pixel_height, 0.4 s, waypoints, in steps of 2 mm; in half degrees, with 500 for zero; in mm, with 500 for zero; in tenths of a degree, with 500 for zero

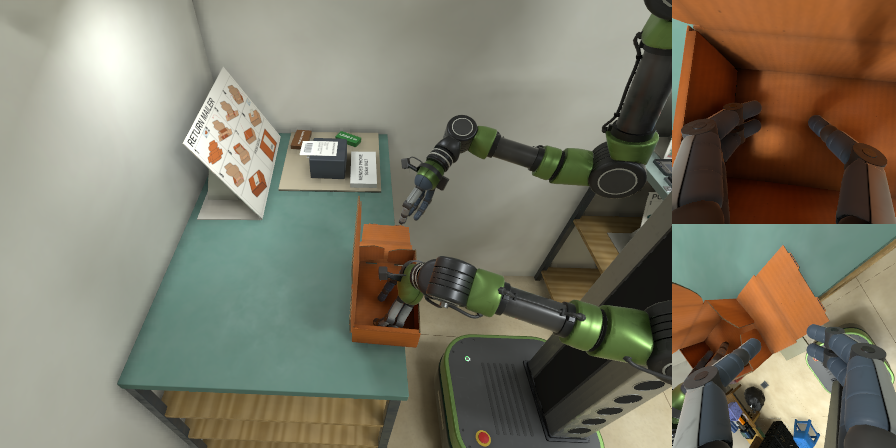R 178 702 693, -36 89 -28, 54 44 71, 50, tips 0 -35 146, 12 33 147, -12 33 146. L 93 763 452, -48 87 -3, 8 8 99, 52, tips 0 36 145, 12 -33 146, -12 -33 146. Base. Camera 1646, -1 73 69, 100 2 0

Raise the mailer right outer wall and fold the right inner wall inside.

R419213449469524486501t500499499i500500500m500500500 L382312435500500498482t500492499i500506499m500506499 B500500500
